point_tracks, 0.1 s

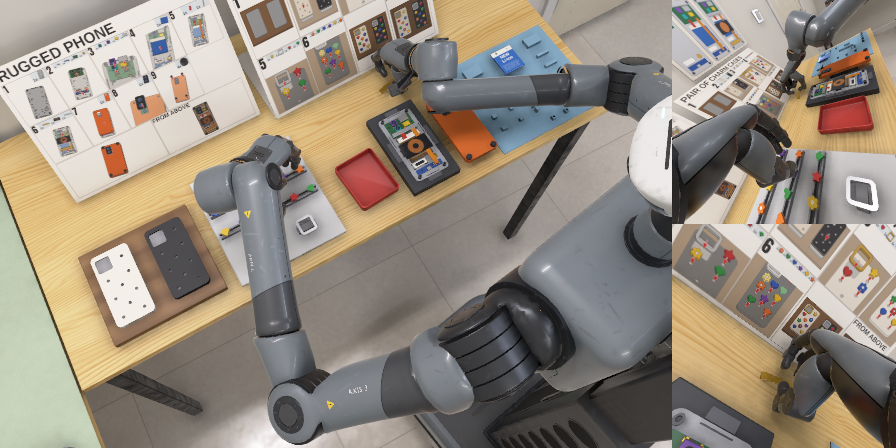R 119 -312 1346, 0 34 94, -50 -81 30, 8, tips 17 29 107, 25 63 108, 6 44 74, -13 40 66. L -94 -97 1170, 15 24 96, -37 91 -17, 21, tips 17 -28 123, 25 -66 125, 6 -65 125, -14 -66 121. Base. Camera 1147, -3 -38 -93
0: (395.0, 45.0, 1.233)
1: (393.5, 83.7, 1.342)
2: (386.8, 74.2, 1.350)
3: (0.017, 0.029, 0.107)
4: (0.025, 0.063, 0.108)
5: (0.006, 0.044, 0.074)
6: (-0.013, 0.040, 0.066)
10: (268.9, 148.5, 1.055)
11: (280.8, 181.0, 1.167)
12: (289.1, 161.7, 1.174)
13: (0.017, -0.028, 0.123)
14: (0.025, -0.066, 0.125)
15: (0.006, -0.065, 0.125)
16: (-0.014, -0.066, 0.121)
base: (0.000, 0.000, 0.000)

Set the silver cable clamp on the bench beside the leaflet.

0: (395.5, 39.6, 1.218)
1: (394.3, 79.2, 1.326)
2: (387.8, 70.1, 1.334)
3: (0.017, 0.031, 0.107)
4: (0.026, 0.062, 0.108)
6: (-0.013, 0.040, 0.067)
10: (268.9, 148.5, 1.055)
11: (280.8, 181.0, 1.167)
12: (289.2, 161.6, 1.174)
13: (0.017, -0.029, 0.123)
16: (-0.015, -0.066, 0.121)
